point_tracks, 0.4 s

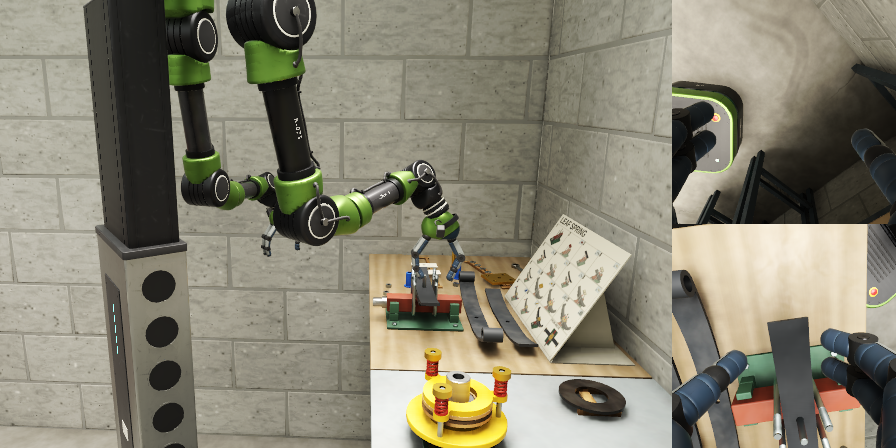R 242 120 1314, -8 99 14, -99 -9 8, 54, tips 0 -36 146, 12 35 147, -12 35 147. L -183 84 1847, -1 97 23, 81 -12 57, 101, tips 0 60 146, 12 -58 147, -12 -58 147. Base. Camera 1435, 1 -97 -23
0: (439.6, 223.5, 1.298)
1: (449.6, 273.7, 1.311)
2: (419.1, 270.7, 1.317)
3: (0.000, -0.036, 0.146)
4: (0.012, 0.035, 0.147)
5: (-0.012, 0.035, 0.147)
10: (281.1, 213.4, 1.820)
11: (296.5, 245.1, 1.882)
12: (265.8, 250.3, 1.813)
13: (0.000, 0.060, 0.146)
14: (0.012, -0.058, 0.147)
15: (-0.012, -0.058, 0.147)
base: (0.000, 0.000, 0.000)

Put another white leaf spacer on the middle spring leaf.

0: (439.6, 223.3, 1.303)
1: (449.4, 273.3, 1.316)
2: (419.2, 270.3, 1.321)
10: (281.5, 213.9, 1.825)
11: (296.8, 245.6, 1.887)
12: (266.1, 250.8, 1.817)
14: (0.012, -0.059, 0.147)
15: (-0.012, -0.059, 0.146)
base: (0.058, 0.057, -0.173)
